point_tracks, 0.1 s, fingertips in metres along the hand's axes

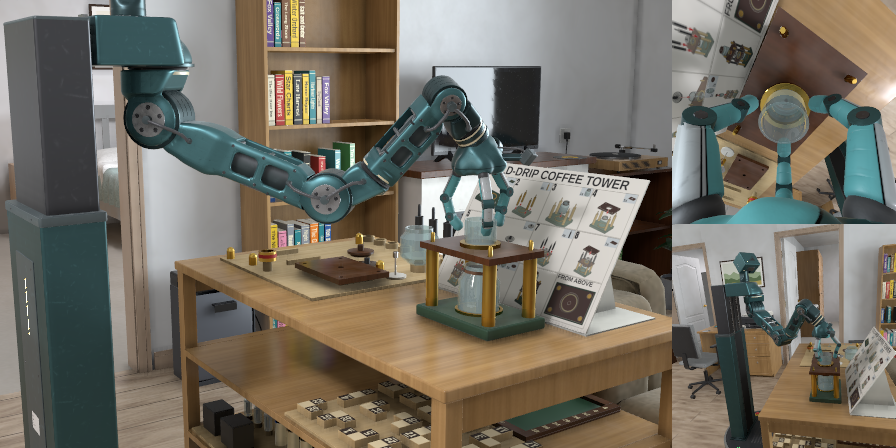R 262 -2 1502, 8 98 21, -84 17 -52, 67, tips 0 -43 152, 36 21 152, -36 21 152. Base. Camera 1273, -1 -98 -18
0: (477.1, 156.4, 1.478)
1: (497.6, 217.9, 1.525)
2: (461.5, 226.3, 1.480)
3 thumb: (0.000, -0.043, 0.152)
4 index: (0.036, 0.021, 0.152)
5 middle: (-0.036, 0.021, 0.152)
base: (0.000, 0.000, 0.000)

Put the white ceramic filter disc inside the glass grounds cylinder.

0: (477.1, 156.3, 1.478)
1: (498.6, 217.7, 1.526)
2: (460.5, 226.6, 1.479)
3 thumb: (0.000, -0.045, 0.152)
4 index: (0.038, 0.022, 0.152)
5 middle: (-0.039, 0.022, 0.152)
